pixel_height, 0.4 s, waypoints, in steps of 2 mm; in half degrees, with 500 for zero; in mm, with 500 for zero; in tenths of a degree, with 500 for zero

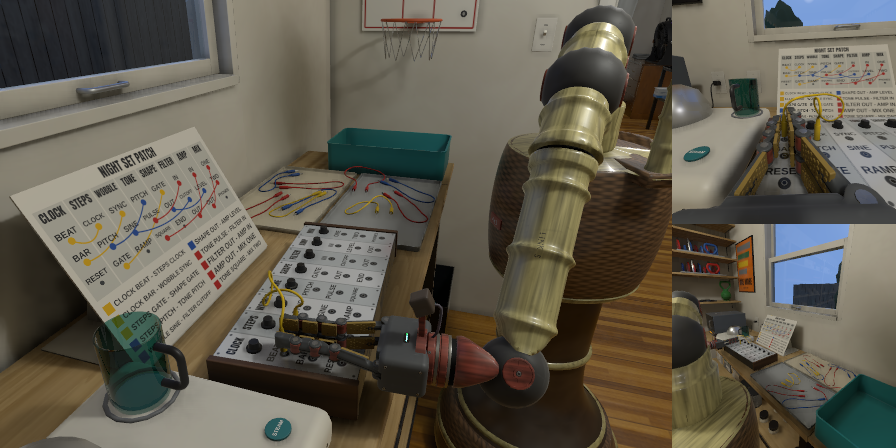R -60 386 480, -97 -1 23, 23 -2 97, 8. Base. Camera 1318, 0 42 91, 100 0 0

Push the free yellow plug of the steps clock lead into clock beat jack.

R293347455500500499492 B500500500
